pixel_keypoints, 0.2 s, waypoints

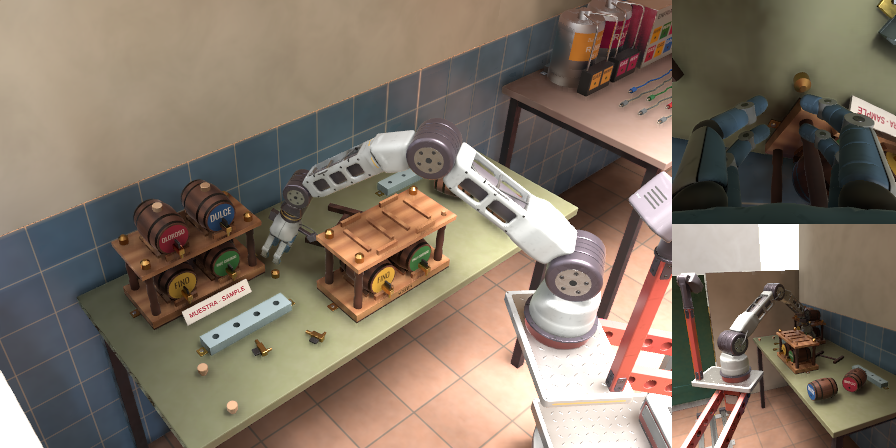R -165 74 1911, -31 65 70, -40 58 -71, 34, tips 19 -25 146, 18 25 147, -18 25 146, -18 -25 146. Base. Camera 1329, 0 -78 -63

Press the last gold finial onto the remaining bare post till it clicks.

R448508498439543496433558499t500500500i500500500m500500500r500500500
